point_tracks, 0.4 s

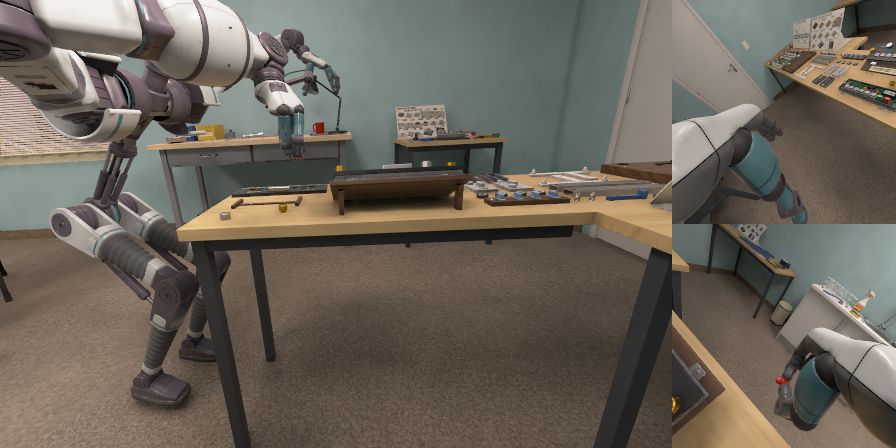R -90 -134 639, 8 96 26, 30 23 -93, 0, tips 25 43 133, 27 69 135, 8 56 79. L -72 -603 1371, 5 95 31, -98 -1 21, 119, tips 22 14 152, 30 -130 154, 6 -130 154. Base. Camera 969, -5 -95 -31
0: (285.5, 98.5, 0.607)
1: (291.5, 159.2, 0.648)
2: (293.1, 159.5, 0.629)
3: (0.025, 0.043, 0.133)
4: (0.027, 0.069, 0.135)
5: (0.008, 0.056, 0.079)
10: (317.3, 60.3, 1.334)
11: (304.5, 91.1, 1.386)
12: (334.2, 88.6, 1.357)
13: (0.022, 0.014, 0.152)
14: (0.030, -0.130, 0.154)
15: (0.006, -0.130, 0.154)
base: (0.000, 0.000, 0.000)

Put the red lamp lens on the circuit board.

0: (285.3, 98.5, 0.607)
1: (291.3, 159.2, 0.648)
2: (292.9, 159.5, 0.629)
3: (0.025, 0.046, 0.132)
4: (0.028, 0.065, 0.133)
10: (317.1, 60.2, 1.334)
11: (304.4, 90.9, 1.385)
12: (334.1, 88.4, 1.356)
base: (0.006, 0.019, -0.021)
